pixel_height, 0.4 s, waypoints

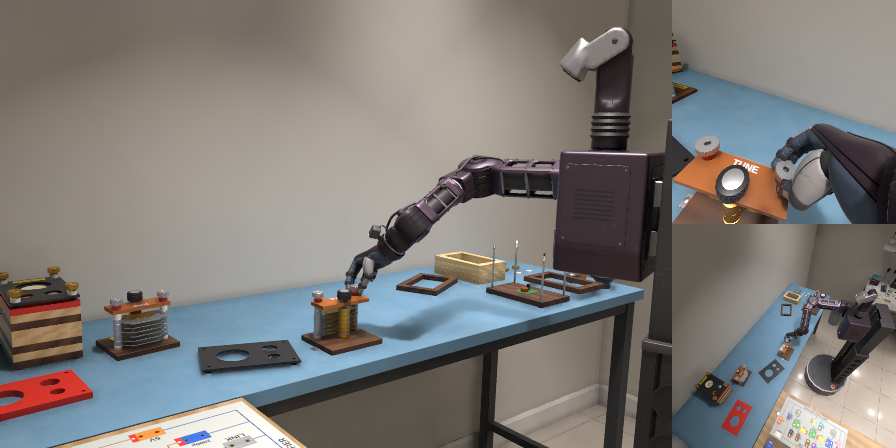R 45 347 1330, -38 91 -19, -45 0 89, 8, tips 4 29 102, 21 47 104, 6 53 105, -8 35 48, -18 34 43. Base. Camera 455, 0 15 99, 100 -1 0

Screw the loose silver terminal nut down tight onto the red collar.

R354286112500510500492t521542467i494476485m498473483r499501499l500501500 B500500499
